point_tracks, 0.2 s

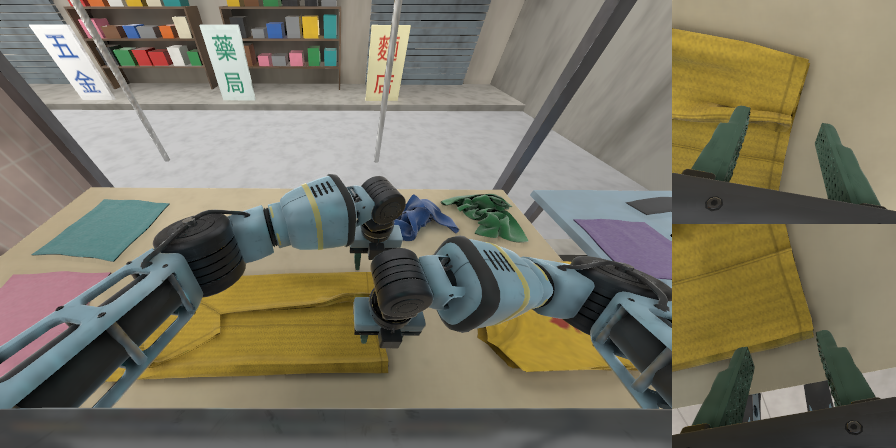R 87 226 457, 0 71 71, 100 1 -1, 51. L 87 103 579, 1 72 70, 100 0 -1, 53. Base. Head 0 45. Camera 1390, 0 -71 -71
0: (388.0, 309.5, 0.372)
1: (360.7, 335.4, 0.457)
2: (395.9, 335.8, 0.456)
10: (374.6, 231.0, 0.495)
11: (383.5, 263.6, 0.578)
12: (354.8, 263.5, 0.579)
base: (0.000, 0.000, 0.000)
head: (0.000, 0.785)

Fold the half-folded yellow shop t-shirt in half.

0: (385.3, 316.7, 0.387)
1: (358.9, 340.5, 0.473)
2: (393.9, 340.9, 0.472)
10: (371.5, 238.2, 0.512)
11: (380.6, 269.0, 0.595)
12: (352.7, 268.8, 0.596)
head: (0.000, 0.786)
